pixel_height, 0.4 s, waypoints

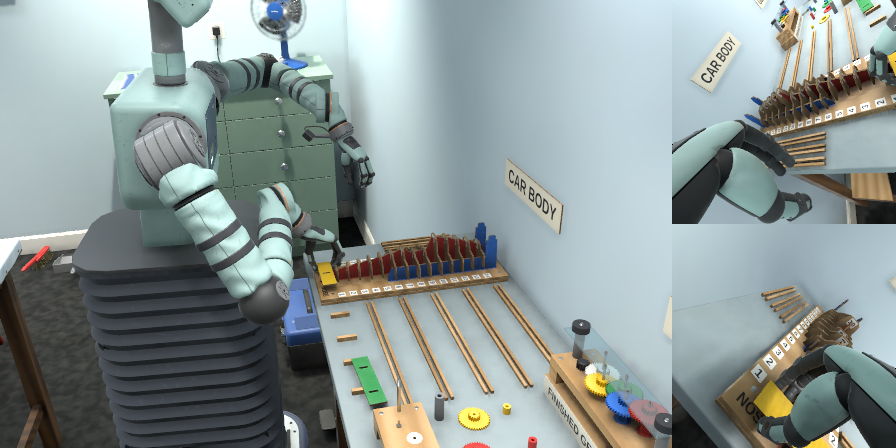R -65 731 1299, 2 100 -2, 97 -1 24, 27, tips 12 19 104, 18 59 105, 4 59 105. L 20 614 1509, 0 100 0, -76 0 65, 30, tips 12 -18 105, 18 -60 106, 4 -61 105. Base. Camera 751, -2 43 90, 100 5 0

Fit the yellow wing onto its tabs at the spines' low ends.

R324264020504500502485t500502500i500499500m500498500 L355181137500500500501t500500500i500500500m500500500 B500501500
